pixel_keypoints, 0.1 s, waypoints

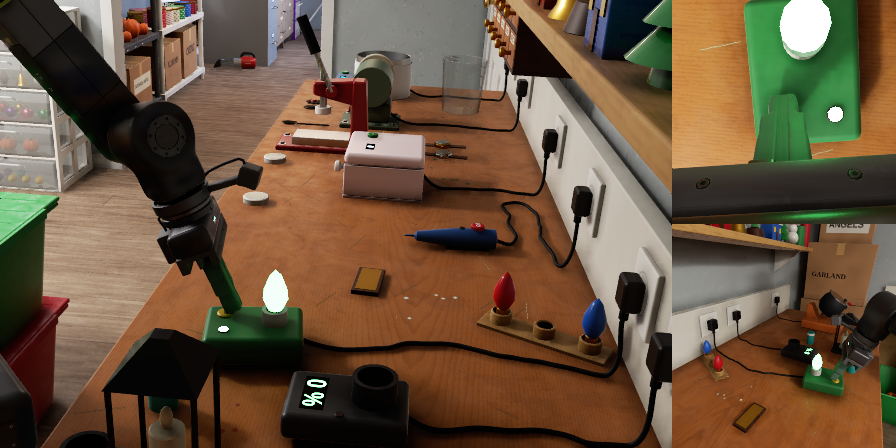R -129 94 960, 34 86 37, 5 38 -93, 0. Camera 512, 4 -93 -38

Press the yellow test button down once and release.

R355492501394612502393624502
